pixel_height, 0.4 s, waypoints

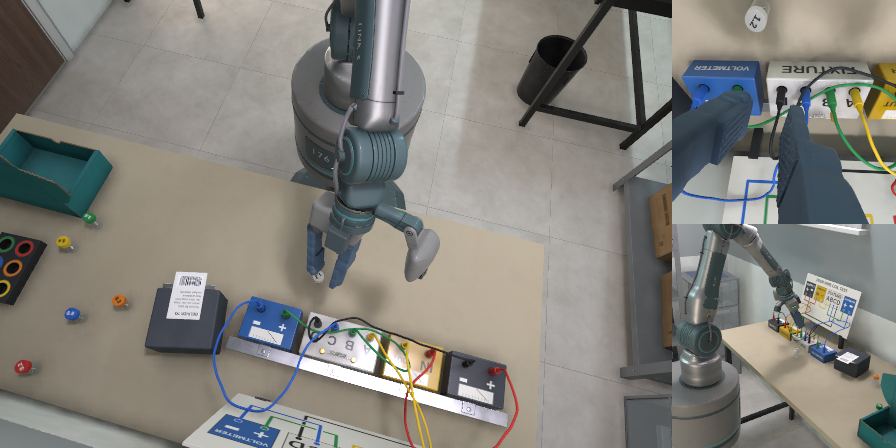R 22 669 210, -16 90 -40, 86 -7 -51, 26. Base. Camera 830, 4 91 42, 100 -4 0

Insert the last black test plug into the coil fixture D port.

R342231219501500500500 B500500500
